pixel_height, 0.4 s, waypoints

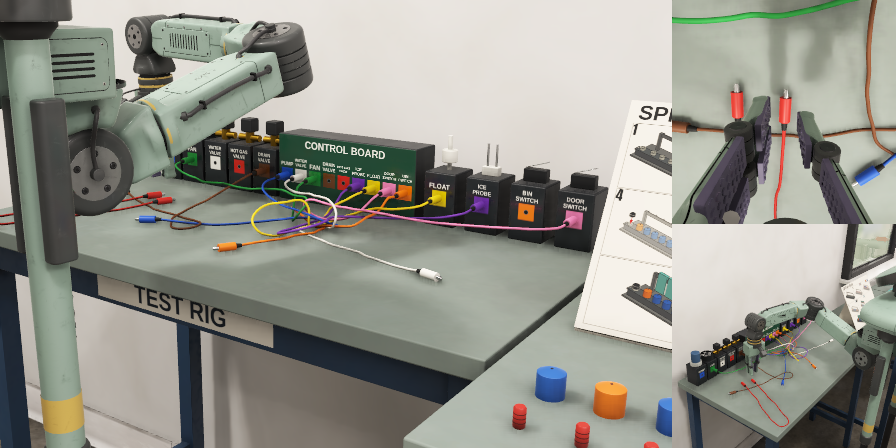R -319 323 1578, 5 100 4, 63 0 -77, 22. Base. Camera 394, 0 26 96, 100 -1 0

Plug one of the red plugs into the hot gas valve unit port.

R161171062500502500500 B500500500
